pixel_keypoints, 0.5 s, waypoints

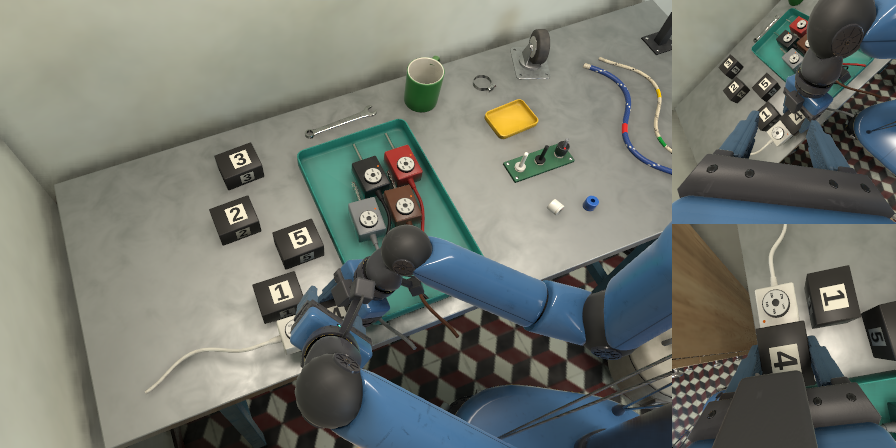R -6 164 1013, -50 56 66, -34 -83 45, 65. L -6 126 832, 0 -22 97, 81 57 13, 68. Camera 1033, 0 -48 -88

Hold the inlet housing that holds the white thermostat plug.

R554541452521633449498576438 L504677514540646504494590513
